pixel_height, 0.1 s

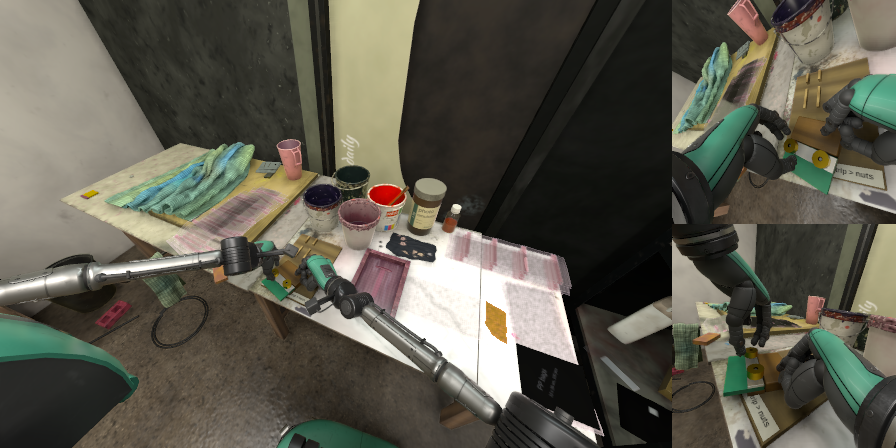R -130 562 386, -67 69 28, -18 -51 84, 0, tips 21 44 80, 17 51 125, 6 44 75, -10 40 66, -22 38 60. L -200 538 385, 2 100 0, 12 0 -99, 33, tips 15 -23 124, 24 -71 125, 7 -71 125, -10 -41 66, -21 -39 60. Base. Camera 595, -3 69 73, 100 4 0

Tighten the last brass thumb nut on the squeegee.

R299275025499500499500t500500500i499499499m500500500r500500500l500500500 L272269054499443500499t500500500i500500500r500500499l501500499 B500500500
